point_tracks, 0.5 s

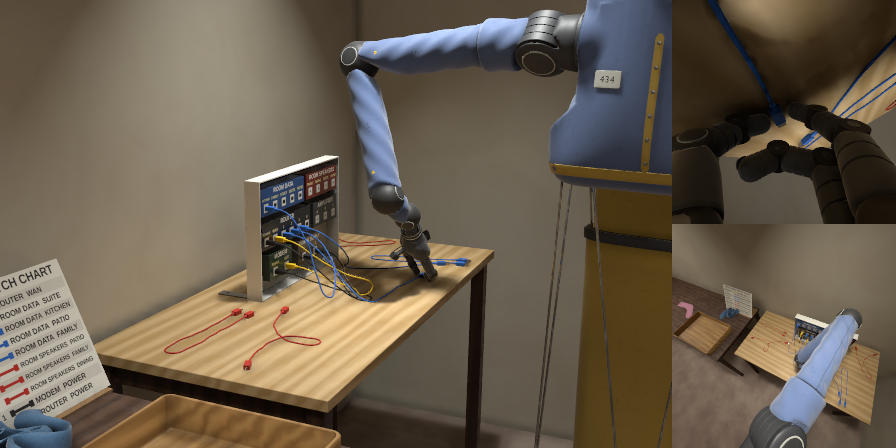R 264 139 2539, 24 61 75, -48 -60 64, 0, tips 0 -27 168, 15 12 178, -15 -25 119. Base. Camera 1573, 0 -97 -23
0: (414.8, 245.3, 2.449)
1: (423.3, 270.8, 2.532)
2: (419.7, 266.6, 2.545)
3: (0.000, -0.027, 0.168)
4: (0.015, 0.012, 0.178)
5: (-0.015, -0.025, 0.119)
base: (0.000, 0.000, 0.000)

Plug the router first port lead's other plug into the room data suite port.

0: (415.4, 245.4, 2.451)
1: (423.8, 271.2, 2.534)
2: (420.2, 267.0, 2.547)
3: (0.000, -0.028, 0.169)
4: (0.015, 0.013, 0.178)
